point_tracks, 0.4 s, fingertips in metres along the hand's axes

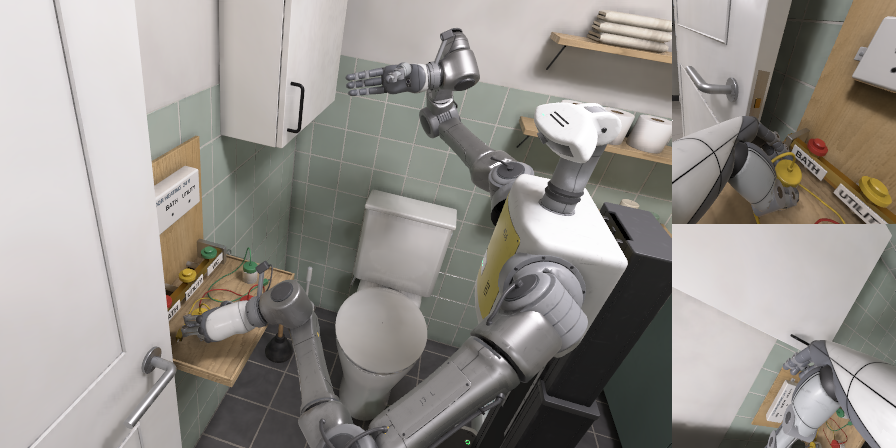R 78 -335 981, -74 32 -59, -66 -16 74, 104, tips 9 -10 133, 25 112 135, 7 113 135, -11 113 131. L -308 212 964, -64 16 75, 70 -30 65, 32, tips 14 -24 134, 26 -71 135, 7 -73 135, -11 -43 67. Base. Camera 790, 13 -84 -53
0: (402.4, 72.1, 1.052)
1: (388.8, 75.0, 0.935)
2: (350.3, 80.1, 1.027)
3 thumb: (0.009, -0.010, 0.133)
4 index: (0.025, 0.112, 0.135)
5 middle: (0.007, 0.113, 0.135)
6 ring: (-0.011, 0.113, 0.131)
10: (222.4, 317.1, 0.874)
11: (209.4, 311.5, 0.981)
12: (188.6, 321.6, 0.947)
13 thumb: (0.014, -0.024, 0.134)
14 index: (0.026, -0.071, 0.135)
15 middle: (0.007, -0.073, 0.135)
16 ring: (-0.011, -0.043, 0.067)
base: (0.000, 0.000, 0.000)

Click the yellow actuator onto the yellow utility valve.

0: (402.5, 72.1, 1.052)
1: (388.9, 75.0, 0.935)
2: (350.5, 80.0, 1.026)
10: (215.6, 275.8, 0.878)
11: (200.4, 276.0, 0.981)
12: (185.5, 282.2, 0.957)
13 thumb: (0.019, -0.067, 0.116)
14 index: (0.022, -0.049, 0.127)
15 middle: (0.005, -0.051, 0.126)
16 ring: (-0.011, -0.044, 0.063)
